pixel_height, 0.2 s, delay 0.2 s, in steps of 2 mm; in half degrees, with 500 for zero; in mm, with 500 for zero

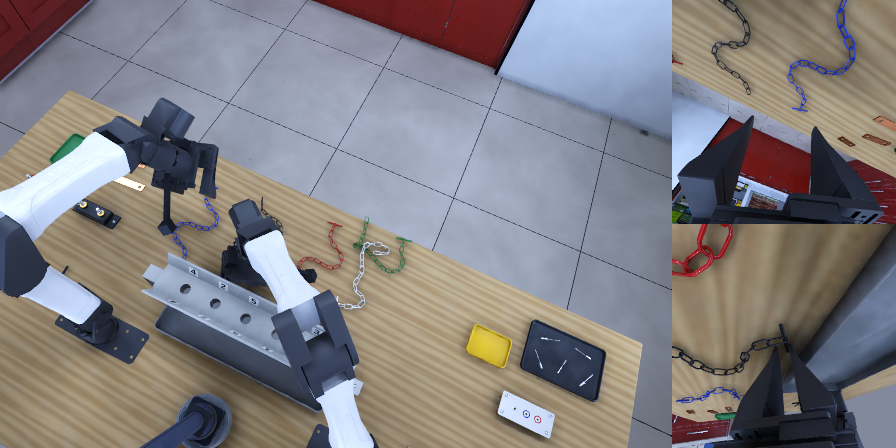R -127 974 329, -40 92 -5, 3 -4 -100, 15. L -254 855 485, 24 91 33, -96 18 22, 75. Camera 1788, 5 90 44, 100 -6 0

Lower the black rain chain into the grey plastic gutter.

R254278407502500500485 L196192467500500500500
